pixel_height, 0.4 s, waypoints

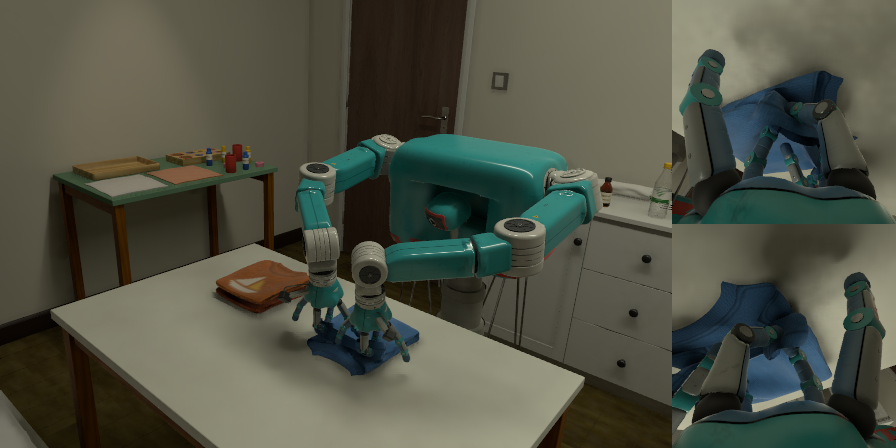R -4 616 1069, 6 98 18, 40 -19 90, 1, tips 0 -10 121, 76 0 122, 0 4 120, -82 0 120. L 95 617 979, 9 98 19, -40 20 -89, 2, tips 0 10 121, 75 0 122, 0 -6 120, -76 0 122. Base. Camera 655, 1 33 94, 100 -3 0

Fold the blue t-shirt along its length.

R324325038496500501499t500507496i505500497m500491494r496500498 L370348037497499501498t500493496i506500497m500509494r495500498 B500500500
